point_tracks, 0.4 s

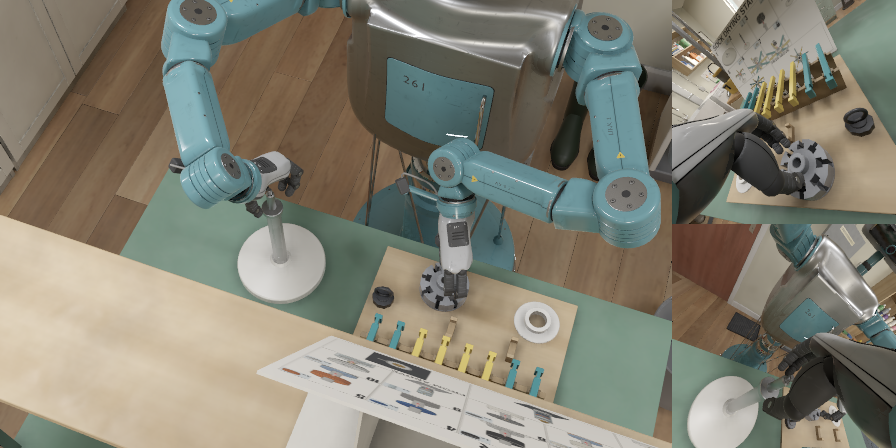R -106 -42 1384, 3 50 86, 68 -65 35, 46, tips 15 16 125, 21 78 126, 4 78 126. L 196 90 1486, 2 51 86, -13 -85 51, 41, tips 15 -18 124, 21 -75 125, 5 -75 125. Base. Camera 1400, -2 -51 -86
0: (262.7, 155.5, 1.281)
1: (255.8, 210.5, 1.373)
2: (284.3, 184.7, 1.396)
3: (0.015, 0.016, 0.125)
4: (0.021, 0.078, 0.126)
5: (0.004, 0.078, 0.126)
10: (453.3, 240.8, 1.383)
11: (443.2, 259.0, 1.501)
12: (450.2, 289.9, 1.470)
13: (0.015, -0.018, 0.124)
14: (0.021, -0.075, 0.125)
15: (0.005, -0.075, 0.125)
base: (0.000, 0.000, 0.000)

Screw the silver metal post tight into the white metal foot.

0: (265.1, 164.0, 1.303)
1: (257.8, 218.1, 1.394)
2: (285.9, 192.6, 1.418)
10: (453.4, 240.6, 1.382)
11: (443.3, 258.8, 1.501)
12: (450.3, 289.8, 1.470)
13: (0.016, -0.018, 0.124)
15: (0.005, -0.074, 0.125)
